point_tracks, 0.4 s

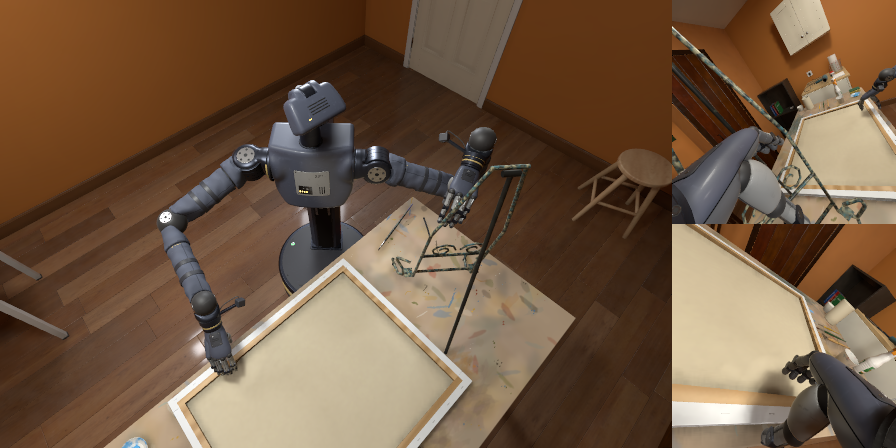R -344 431 1150, 4 60 80, 30 75 -58, 80, tips 15 -1 124, 21 94 126, 4 94 125, -12 95 122, -28 95 106. L 315 -40 1015, -26 76 59, 31 -51 80, 96, tips 15 12 123, 21 -106 124, 4 -106 125, -13 -107 122, -28 -104 102. Camera 1237, -3 -56 -83
0: (219.4, 341.6, 1.054)
1: (228.7, 339.2, 1.179)
2: (232.5, 368.6, 1.121)
3: (0.015, -0.001, 0.124)
4: (0.021, 0.094, 0.126)
5: (0.004, 0.094, 0.125)
6: (-0.012, 0.095, 0.122)
7: (-0.028, 0.095, 0.106)
10: (462.9, 174.6, 0.944)
11: (444.4, 200.2, 1.061)
12: (441.7, 219.4, 0.969)
13: (0.015, 0.012, 0.123)
14: (0.021, -0.106, 0.124)
15: (0.004, -0.106, 0.125)
16: (-0.013, -0.107, 0.122)
17: (-0.028, -0.104, 0.102)

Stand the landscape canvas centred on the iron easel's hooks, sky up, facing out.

0: (220.1, 342.3, 1.059)
1: (229.2, 339.8, 1.184)
2: (233.2, 369.1, 1.126)
6: (-0.012, 0.094, 0.122)
7: (-0.028, 0.096, 0.106)
10: (461.2, 172.5, 0.942)
11: (442.7, 199.6, 1.055)
12: (440.2, 216.6, 0.969)
13: (0.015, 0.002, 0.124)
14: (0.021, -0.094, 0.125)
15: (0.004, -0.096, 0.125)
16: (-0.013, -0.096, 0.122)
17: (-0.028, -0.097, 0.106)
